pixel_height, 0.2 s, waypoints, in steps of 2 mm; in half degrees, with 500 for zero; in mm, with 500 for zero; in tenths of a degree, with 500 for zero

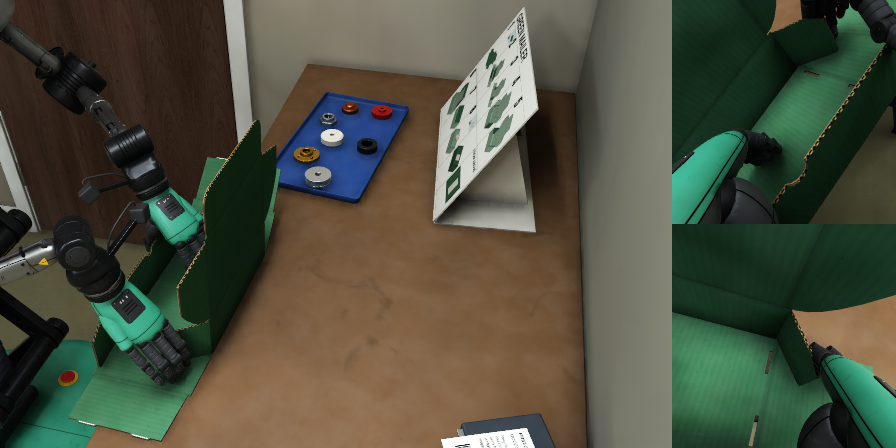R -299 837 752, -23 90 37, 78 39 -48, 96, tips 15 -35 108, 21 128 108, 2 127 111, -13 129 106, -30 124 84. L -282 852 926, -10 99 8, -80 -13 59, 96, tips 15 15 121, 21 -108 123, 4 -108 124, -13 -110 120, -28 -107 100. Base. Camera 1656, 0 64 77, 100 0 0

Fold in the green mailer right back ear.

R142334408501500502500t502504503i501500499m501501499r501500500l500500499 L174264401500500500500t500500500i500500500m501498500r500500500l500500500 B500500500
